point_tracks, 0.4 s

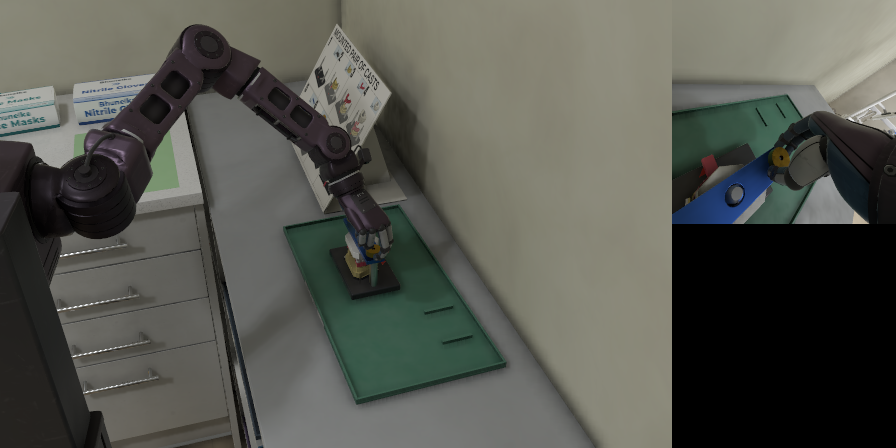R 68 45 1333, 4 82 57, 66 41 -63, 20, tips 13 22 104, 20 55 106, 4 55 105, -8 34 49, -18 33 44. Base. Camera 903, -3 -82 -57
0: (372.3, 191.5, 1.264)
1: (365.0, 243.1, 1.346)
2: (380.5, 252.9, 1.320)
3: (0.013, 0.022, 0.104)
4: (0.020, 0.055, 0.106)
5: (0.004, 0.055, 0.105)
6: (-0.008, 0.034, 0.049)
7: (-0.018, 0.033, 0.044)
base: (0.000, 0.000, 0.000)

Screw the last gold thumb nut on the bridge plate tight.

0: (371.8, 191.2, 1.265)
1: (365.1, 241.8, 1.349)
2: (379.8, 253.7, 1.318)
3: (0.013, 0.018, 0.104)
4: (0.020, 0.057, 0.106)
5: (0.004, 0.057, 0.105)
6: (-0.008, 0.033, 0.049)
